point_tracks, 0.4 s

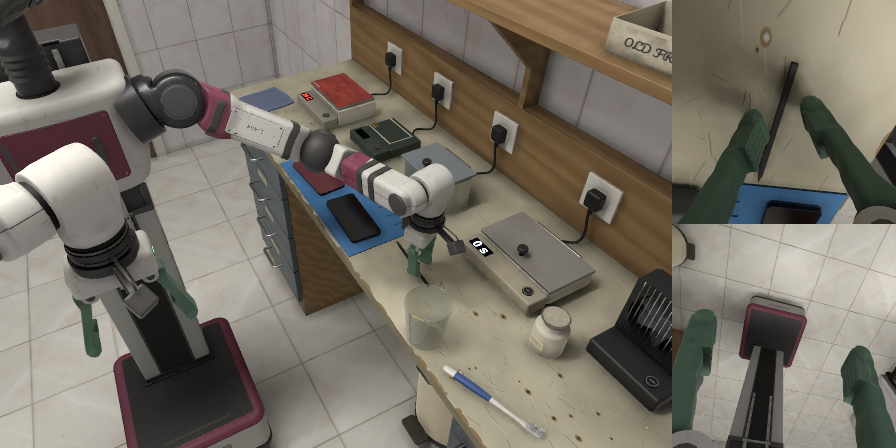R -235 121 608, 5 74 67, -90 33 -30, 100. L 176 82 1053, 2 72 69, -62 55 -56, 28. Camera 808, -5 -74 -67
0: (105.3, 253.0, 0.528)
1: (189.5, 304.1, 0.626)
2: (89.2, 342.9, 0.590)
10: (425.1, 220.4, 0.971)
11: (412.8, 268.9, 1.040)
12: (424.8, 255.3, 1.067)

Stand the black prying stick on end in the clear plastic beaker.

0: (105.5, 253.2, 0.528)
1: (189.7, 304.2, 0.626)
2: (89.4, 343.0, 0.590)
10: (424.8, 228.0, 0.982)
11: (412.5, 275.4, 1.052)
12: (424.6, 261.9, 1.078)
